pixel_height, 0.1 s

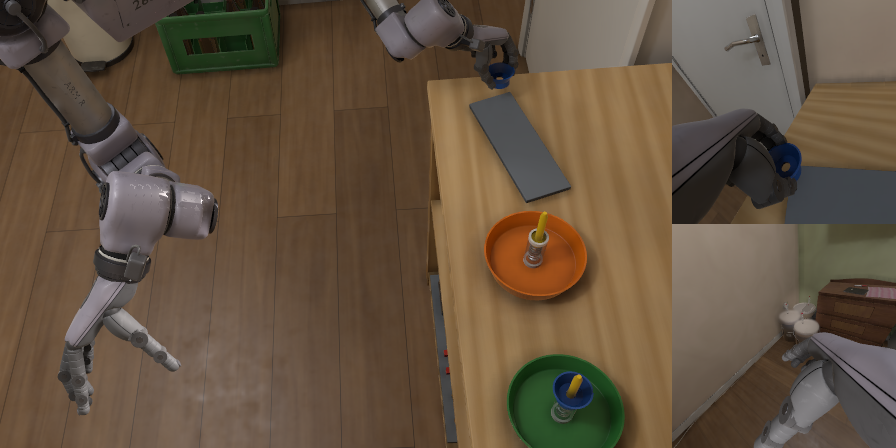R -328 839 353, 31 78 -54, -93 13 -34, 96, tips 15 -12 123, 26 105 124, 5 106 125, -16 106 122, -40 102 103. L 233 1062 1056, 28 93 -22, -70 4 -71, 31, tips 12 -25 123, 23 -71 125, 5 -69 125, -11 -40 61, -27 -38 55. Base. Camera 1132, -7 82 56, 100 8 0

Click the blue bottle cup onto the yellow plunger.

R126381293 L500069087500500500485t511447470i497533487m500530485r500499497l500500498 B500500500
